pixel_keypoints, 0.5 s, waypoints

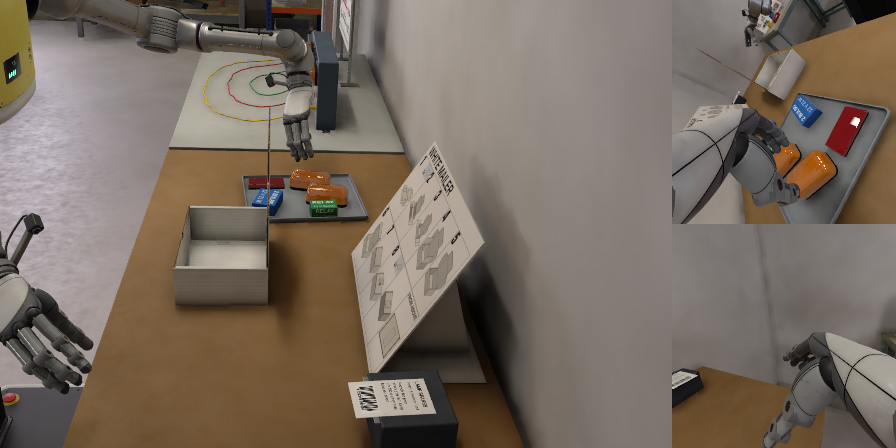R -338 173 990, 71 65 27, 20 17 -96, 104, tips 9 -10 133, 25 112 135, 7 113 135, -11 113 131. L -80 -184 1828, 25 88 39, 18 -44 88, 56, tips 13 -15 134, 25 -88 136, 6 -87 135, -11 -89 131. Base. Camera 779, 5 -89 -46

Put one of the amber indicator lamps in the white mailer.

R174607500i500500500m500500500r500500500 L454334507470393508463411505t500503500i500498500m500497500r500499500 B500500500
